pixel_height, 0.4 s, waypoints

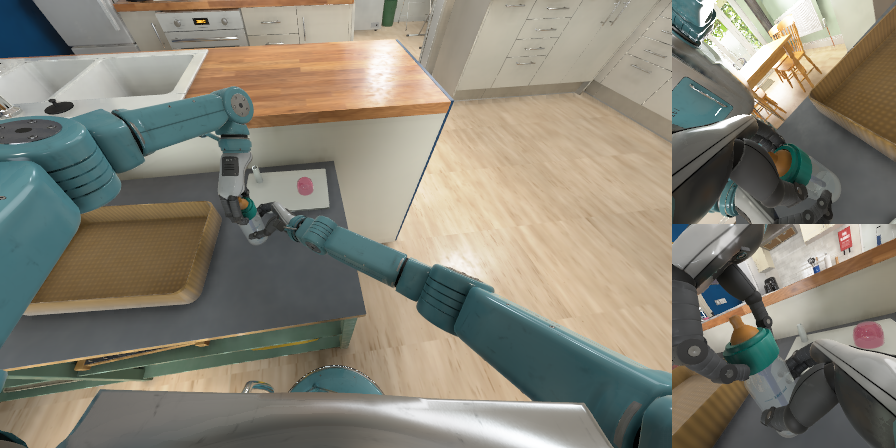R -224 500 356, -89 45 -10, -11 2 99, 50, tips 15 13 124, 22 77 126, 4 78 125. L -228 426 354, -1 100 1, -2 -1 100, 51, tips 16 -14 124, 21 -80 125, 4 -79 125. Base. Camera 562, 0 81 58, 100 0 0

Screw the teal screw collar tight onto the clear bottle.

R254225059500500500485t504547484i497470492m500483495 L243207135500475499506t500504500i500496500m500496500
